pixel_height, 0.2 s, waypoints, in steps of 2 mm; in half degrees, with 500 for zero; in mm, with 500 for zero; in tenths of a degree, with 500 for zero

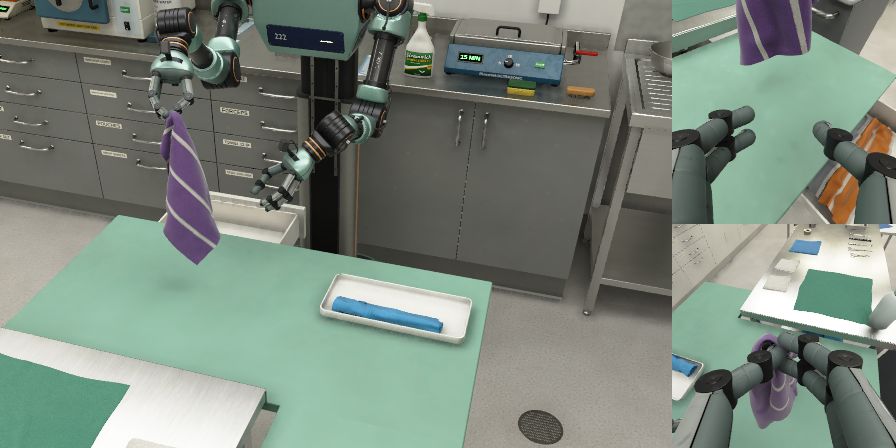R -343 623 1366, 2 54 -84, -100 -2 -4, 0, tips 0 -7 145, 12 3 147, -12 1 145. L -165 868 1443, -74 56 -38, -46 0 89, 51, tips 0 35 146, 12 -34 147, -12 -34 147. Base. Camera 1884, 1 55 84, 100 -1 0

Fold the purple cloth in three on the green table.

R170115629499503495500t500524486i500480488m500484491 L260195508500500500499t500500500i500500500m500500500 B500500500
